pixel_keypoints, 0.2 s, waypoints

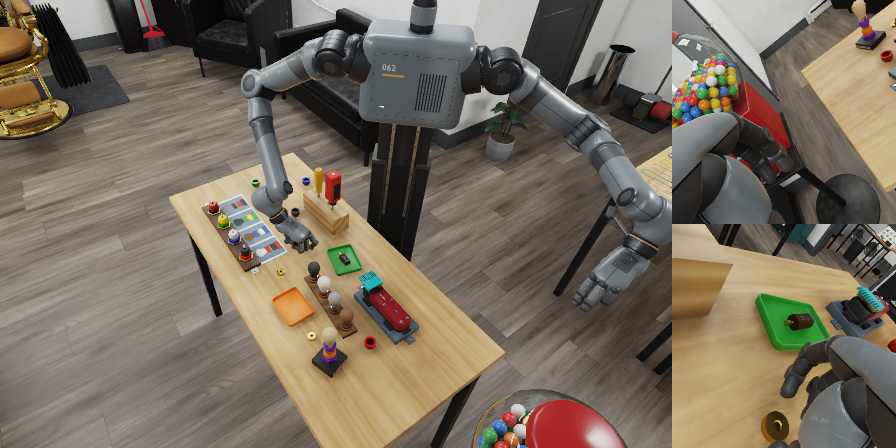R -122 81 1425, -1 72 70, 89 32 -32, 23, tips 17 19 107, 26 73 109, 6 44 75, -13 40 66. L 588 164 968, -2 72 69, 77 -43 47, 58, tips 17 -10 124, 27 -84 125, 6 -85 125, -13 -40 66. Base. Camera 1064, 1 -72 -69

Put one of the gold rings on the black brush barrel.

R462499501457533502470540500t500500500i500500501m500500500r500500500 L776553500760591502742618498t500500500i500500500m500499500r500500499 B500500500
